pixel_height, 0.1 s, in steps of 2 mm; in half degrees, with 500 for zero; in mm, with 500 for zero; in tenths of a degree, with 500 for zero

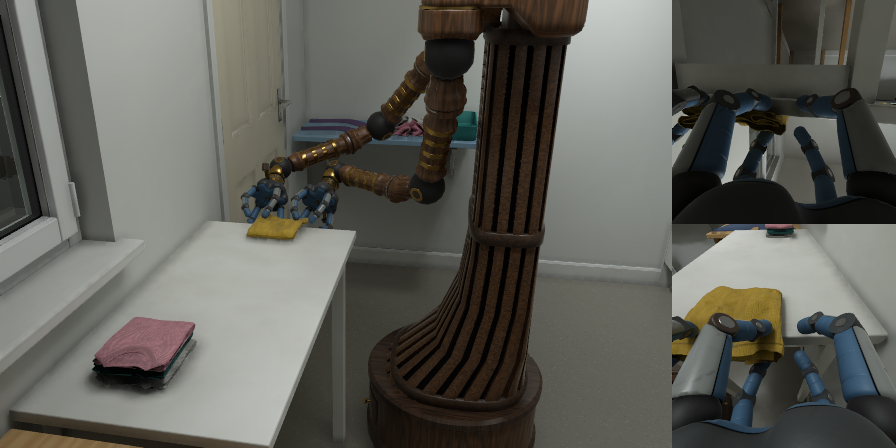R -256 716 1777, -19 34 -92, -64 67 38, 54, tips 0 -37 179, 39 0 178, 0 37 179, -37 0 179. L -101 716 1744, -35 34 -87, 72 70 -2, 55, tips 0 38 178, 37 0 179, 0 -37 179, -36 0 179. Base. Camera 1521, 0 38 92, 100 1 0

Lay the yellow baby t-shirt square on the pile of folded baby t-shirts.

R258219403501500500491t500505500i496500500m500495500r505500500 L304222402502500500492t500496500i496500500m500505500r505500500 B500500500
